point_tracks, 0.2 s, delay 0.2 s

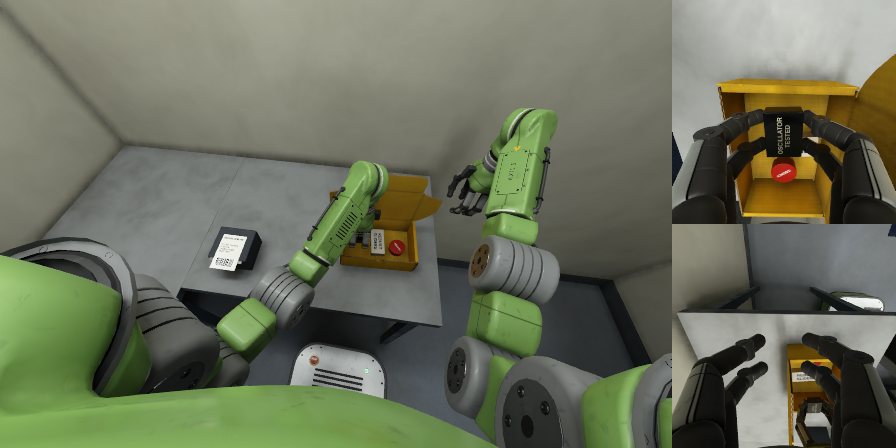R 358 -64 710, -14 51 85, -10 84 -53, 40, tips 19 -28 147, 18 28 147, -18 28 147, -18 -28 147. L 71 35 760, 0 53 85, 10 -84 53, 37, tips 18 26 146, 18 -28 146, -18 -26 146, -18 27 146. Base. Head 10 58. Camera 746, 0 -53 -85
0: (484.3, 173.2, 0.608)
1: (455.6, 193.3, 0.726)
2: (459.0, 209.7, 0.694)
3: (0.019, -0.028, 0.147)
4: (0.018, 0.028, 0.147)
5: (-0.018, 0.028, 0.147)
6: (-0.018, -0.028, 0.147)
10: (361.1, 212.5, 0.658)
11: (358.3, 226.4, 0.775)
12: (357.3, 242.2, 0.745)
13: (0.018, 0.026, 0.146)
14: (0.018, -0.028, 0.146)
15: (-0.018, -0.026, 0.146)
16: (-0.018, 0.027, 0.146)
base: (0.000, 0.000, 0.000)
head: (0.176, 1.011)

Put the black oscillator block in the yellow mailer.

0: (484.1, 173.1, 0.608)
1: (455.5, 193.3, 0.726)
2: (458.9, 209.7, 0.694)
10: (359.3, 222.3, 0.704)
11: (356.8, 235.8, 0.817)
12: (356.1, 247.1, 0.794)
13: (0.018, 0.017, 0.144)
14: (0.018, -0.015, 0.143)
15: (-0.018, -0.014, 0.143)
16: (-0.018, 0.014, 0.143)
head: (0.174, 1.010)
